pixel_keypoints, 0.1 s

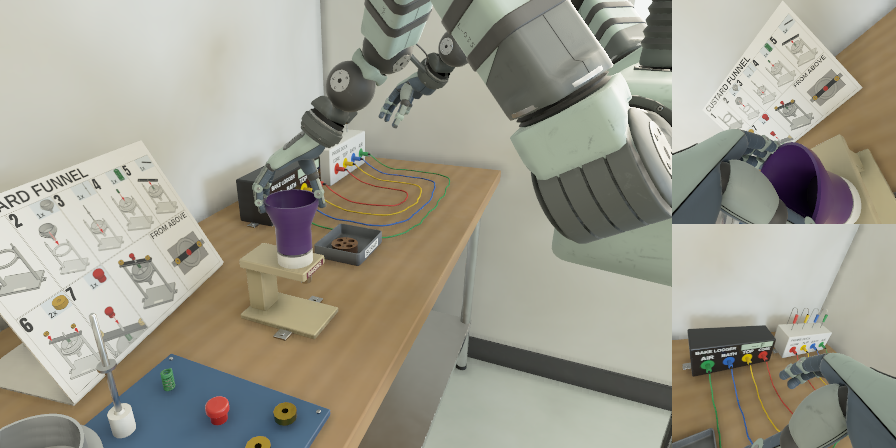R 117 -224 1022, -47 84 27, -17 -39 91, 73, tips 13 -3 104, 20 82 105, 5 82 105, -8 34 55. L -70 -34 758, 3 93 38, 100 -3 -2, 79, tips 11 8 104, 18 -85 105, 3 -83 106, -10 -83 102. Base. Camera 1289, -3 -91 -40

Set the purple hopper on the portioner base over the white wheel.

R582265499558348502547336497t500500500i500499500m500500500r500500500 L455357499482476474438465523t501479503i499511502m500509500r500506501 B500500500
